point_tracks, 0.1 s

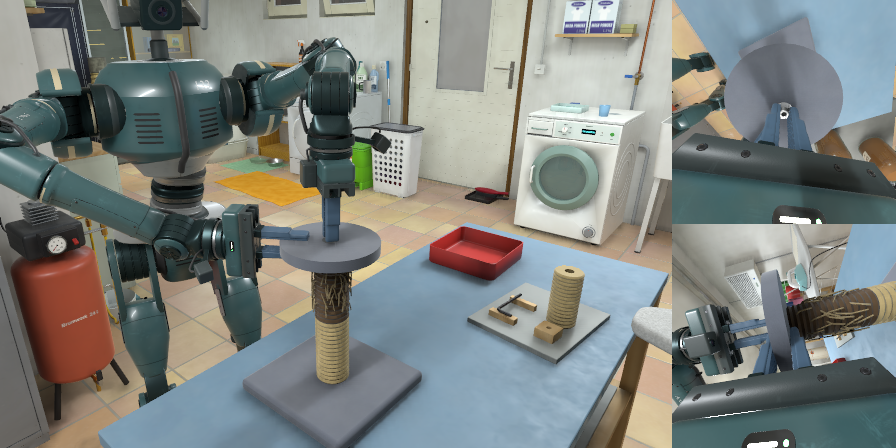R -55 32 787, 99 5 -12, 0 93 37, 18. L -8 11 773, -1 93 36, 22 35 -91, 12. Base. Camera 587, -1 -93 -36
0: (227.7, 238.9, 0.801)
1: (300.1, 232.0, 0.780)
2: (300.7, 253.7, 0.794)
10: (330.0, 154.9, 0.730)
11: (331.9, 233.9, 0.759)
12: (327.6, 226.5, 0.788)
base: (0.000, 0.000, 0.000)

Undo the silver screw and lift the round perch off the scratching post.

0: (228.0, 238.9, 0.802)
1: (300.5, 236.8, 0.783)
2: (300.9, 248.4, 0.791)
10: (330.2, 154.4, 0.730)
11: (335.4, 231.4, 0.766)
12: (326.7, 228.0, 0.780)
